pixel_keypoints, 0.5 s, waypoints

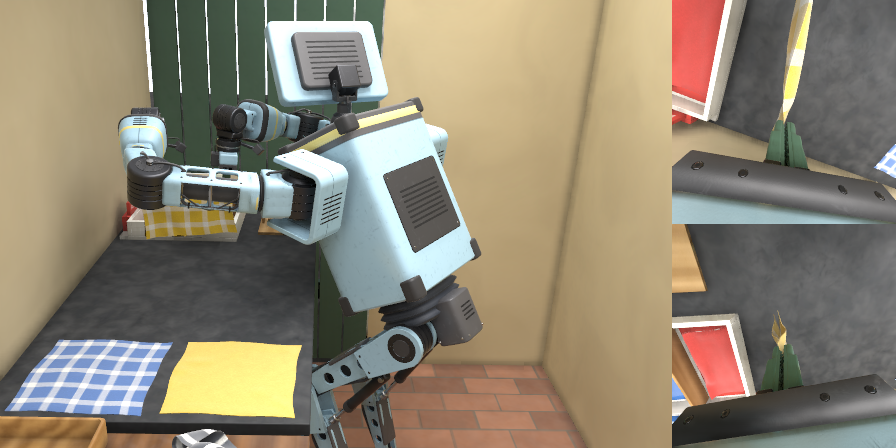R -309 -87 1779, -11 95 30, 20 32 -93, 2. L -500 -75 1730, -3 93 36, 20 36 -91, 2. Base. Camera 1569, 3 -93 -36

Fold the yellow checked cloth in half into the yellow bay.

R392389499389451497389453502 L313394499316461497317455501 B522458461
